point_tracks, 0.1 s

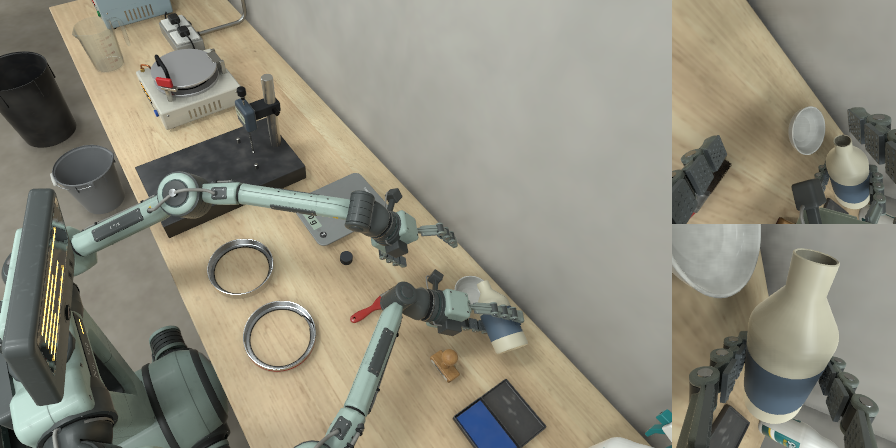R 344 203 916, 92 24 30, 38 -50 -78, 64. L 204 65 975, 66 36 67, 75 -38 -54, 116. Camera 1823, 0 -60 -80
0: (452.5, 310.2, 0.880)
1: (488.2, 327.4, 0.949)
2: (515.6, 314.1, 0.884)
10: (397.2, 233.8, 0.895)
11: (455.5, 241.4, 0.939)
12: (402.0, 262.5, 1.012)

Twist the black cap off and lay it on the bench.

0: (451.7, 310.3, 0.884)
1: (490.7, 327.9, 0.943)
2: (512.7, 315.2, 0.890)
10: (397.0, 233.7, 0.895)
11: (455.4, 241.2, 0.939)
12: (402.0, 262.4, 1.012)
